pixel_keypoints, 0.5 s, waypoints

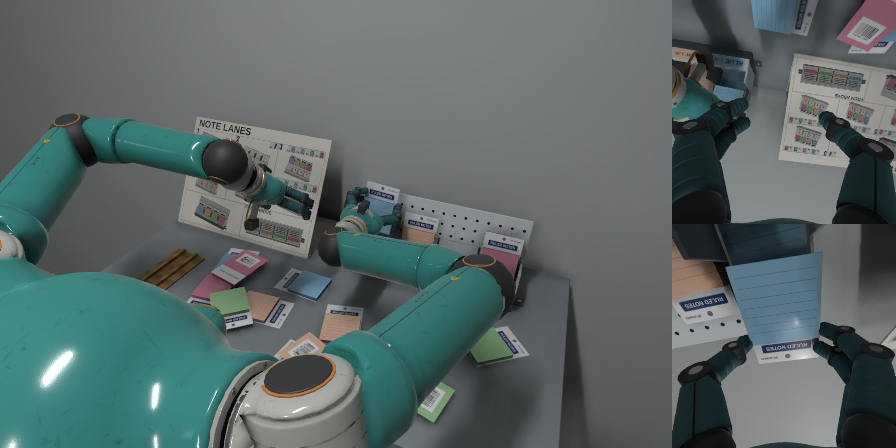R 99 -50 1031, 42 -40 81, -89 -35 29, 68, tips 0 -43 146, 12 44 147, -12 41 147. L -105 -35 941, 31 28 91, -92 -13 36, 78, tips 0 48 145, 12 -47 147, -12 -47 147. Base. Camera 690, -1 -84 -54

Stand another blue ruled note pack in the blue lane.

R523513516557485514528471511t500511499i500489499m500494499 L422443500430470499469478501t500500500i500500500 B500500500
